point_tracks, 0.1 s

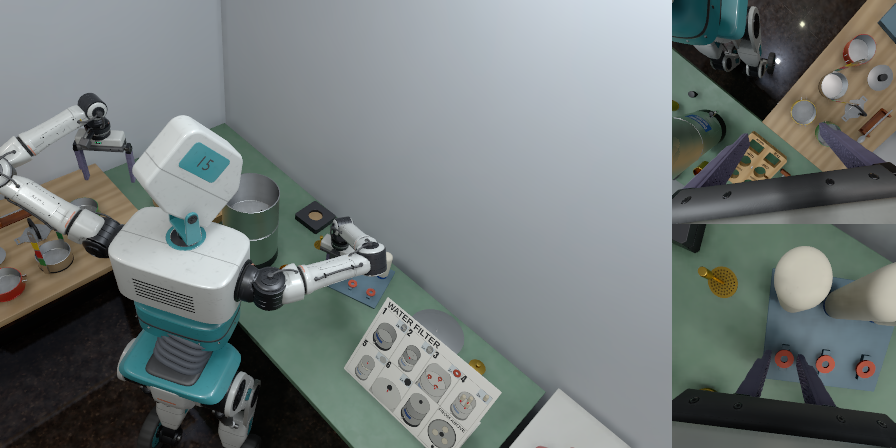R -4 185 1995, -11 69 72, 88 40 -25, 46. L -708 -149 1676, -11 69 72, -99 -4 -12, 128. Base. Camera 1586, 11 -69 -72
0: (337.5, 251.8, 1.909)
1: (326.1, 269.0, 2.003)
2: (341.8, 276.6, 1.986)
10: (101.5, 145.1, 1.590)
11: (84.4, 174.1, 1.668)
12: (133.6, 176.6, 1.685)
base: (0.000, 0.000, 0.000)

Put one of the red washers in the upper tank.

0: (337.7, 251.9, 1.910)
1: (326.2, 269.0, 2.005)
2: (341.9, 276.6, 1.988)
